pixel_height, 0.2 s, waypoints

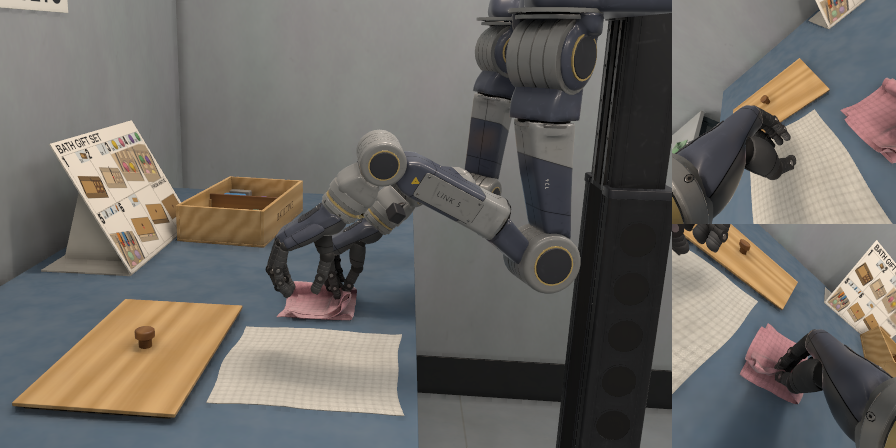R 17 441 1196, -5 100 -4, -99 -5 9, 0, tips 14 40 125, 21 51 126, 5 53 126, -13 47 122, -28 49 109. L -44 367 1020, 0 100 5, 100 0 -9, 24, tips 15 -27 124, 21 -66 125, 4 -67 125, -12 -66 122, -27 -69 109. Base. Camera 475, 0 26 97, 100 -2 0

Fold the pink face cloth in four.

R339284046t505536481i498479490m500489494r500501500l500500500 L302284108500500500501t500500500i500500500m500500500r500500500l500500500 B500500500
